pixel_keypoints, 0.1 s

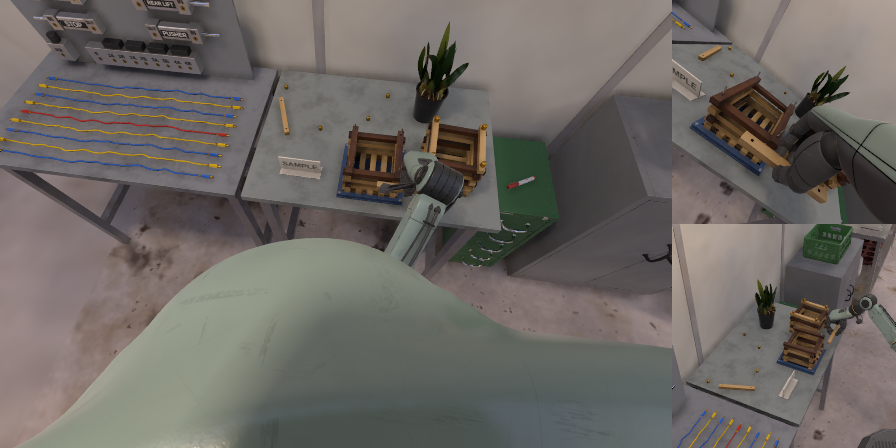R 194 -103 853, 1 39 92, 11 -92 38, 13, tips 19 40 148, 28 73 148, 4 71 146, -14 48 80. Base. Camera 878, 0 -44 -90

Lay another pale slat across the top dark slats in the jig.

R566383483557429487557419482t501518494i500492497m501492496r500500500 B500500500
